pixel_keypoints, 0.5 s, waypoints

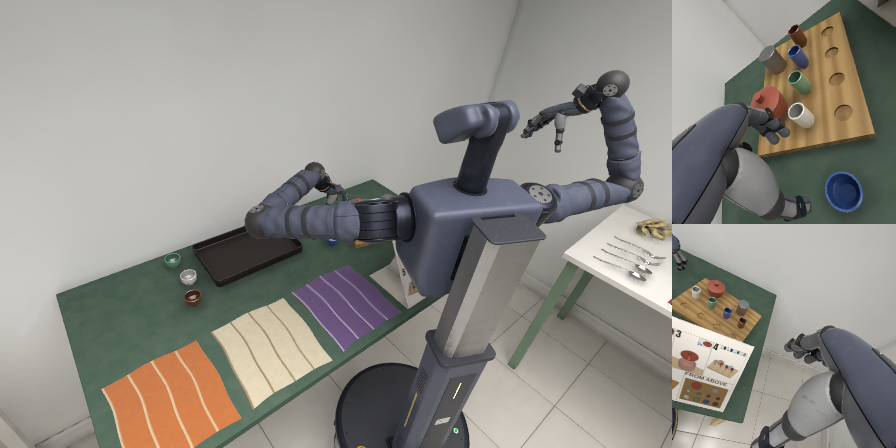R 627 -253 1151, -18 84 51, -47 -53 71, 96, tips 15 -12 123, 21 106 124, 4 106 125, -13 107 122, -28 104 102. L -1 -51 1450, -6 80 59, -70 38 -60, 69, tips 15 -4 125, 24 -89 126, 6 -89 125, -10 -40 66, -21 -39 60. Base. Camera 1760, 7 -80 -59

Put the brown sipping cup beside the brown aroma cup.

R721316500t500500500i500500500 L458460429453513422462490444t500500500i500500500m500500500r500500500l500500500 B500500500
